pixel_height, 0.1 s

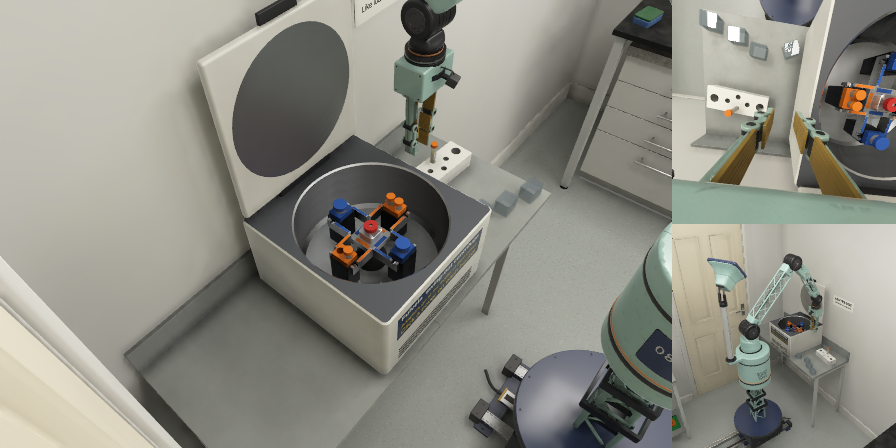R 151 884 1005, -1 100 -1, -67 -2 -74, 40. Base. Camera 1167, -5 77 64, 100 6 0

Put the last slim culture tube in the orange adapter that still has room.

R423133264502500499500 B500500500
